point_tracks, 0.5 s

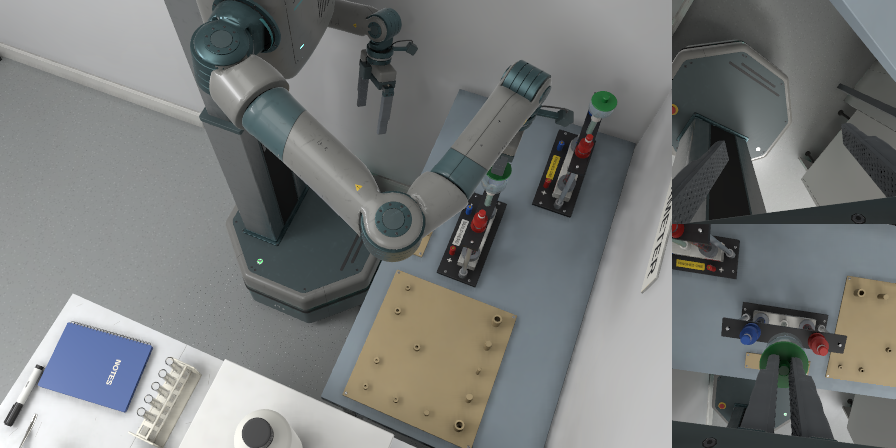R 338 -121 1365, 5 45 89, -41 83 -39, 12. L 96 -294 1788, -8 74 67, 36 65 -67, 128. Base. Camera 2309, -6 -45 -89
0: (509.4, 131.0, 1.257)
1: (501.2, 158.0, 1.371)
2: (496.3, 170.4, 1.358)
10: (375.7, 74.8, 1.707)
11: (381.5, 129.4, 1.738)
12: (360.0, 100.1, 1.837)
base: (0.000, 0.000, 0.000)

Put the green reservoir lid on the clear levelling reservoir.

0: (508.1, 133.6, 1.265)
1: (499.3, 162.4, 1.376)
2: (496.3, 170.1, 1.368)
10: (375.6, 74.9, 1.707)
11: (381.5, 129.5, 1.737)
12: (359.9, 100.1, 1.837)
